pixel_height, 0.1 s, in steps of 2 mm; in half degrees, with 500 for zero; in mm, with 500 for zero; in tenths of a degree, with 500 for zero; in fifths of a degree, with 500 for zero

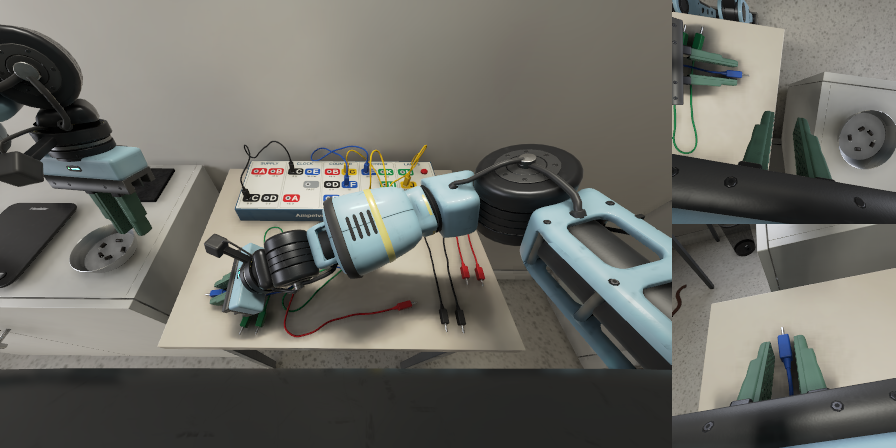R -225 448 162, -77 64 -2, -3 -2 100, 22. L -322 302 218, -3 96 -29, -99 0 11, 22. Base. Head 0 54. Camera 1264, 0 81 59, 100 0 0

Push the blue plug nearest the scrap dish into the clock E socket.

R219292407500500500478 L132224480 B500500500
